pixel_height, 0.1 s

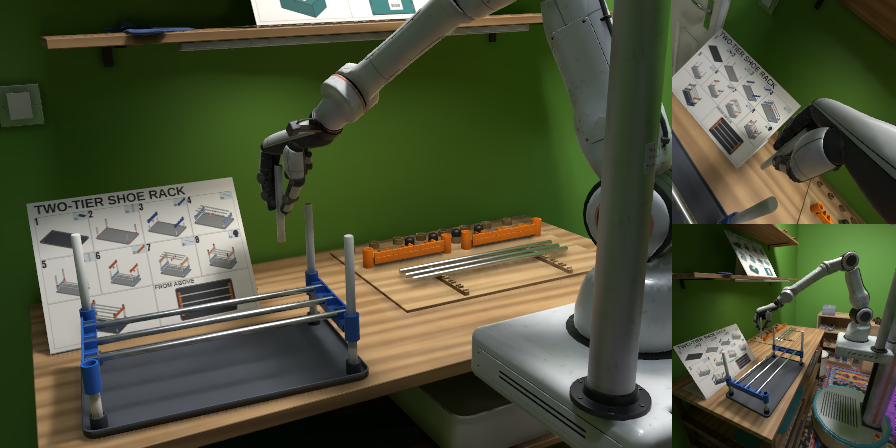R -124 360 1352, -14 98 14, -68 -20 71, 5, tips 22 53 176, 33 81 177, 9 78 177, -14 61 79, -31 60 72. Base. Camera 602, -1 29 96, 100 4 0

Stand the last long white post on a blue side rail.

R261208243499494500495t500508498i499495498m500497499r499500500l501500500 B500500500
